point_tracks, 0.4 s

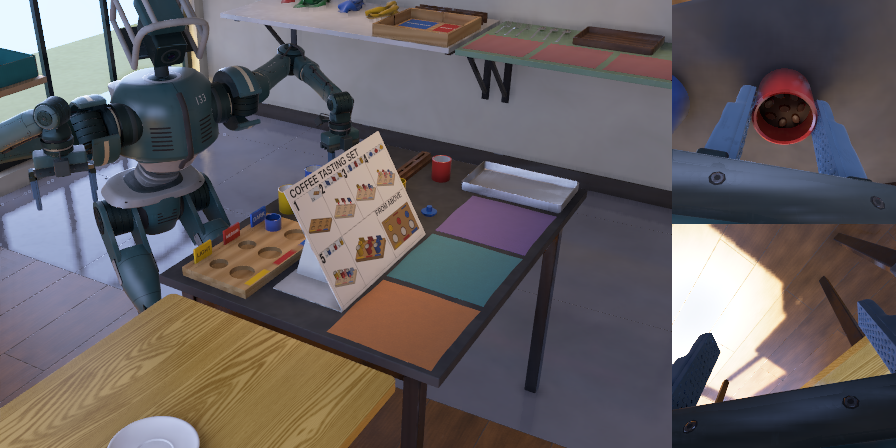R -612 -55 1797, -1 88 47, 93 -17 33, 110. L 12 -169 2395, 0 88 47, 84 -26 49, 44. Base. Camera 1007, 0 -88 -47
0: (57.9, 150.1, 1.740)
1: (36.1, 203.5, 1.775)
2: (95.6, 194.4, 1.818)
10: (339.0, 130.4, 2.338)
11: (347.6, 165.1, 2.411)
12: (330.0, 169.8, 2.380)
base: (0.000, 0.000, 0.000)

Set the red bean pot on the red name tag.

10: (339.0, 127.6, 2.334)
11: (346.9, 162.6, 2.405)
12: (330.7, 166.9, 2.376)
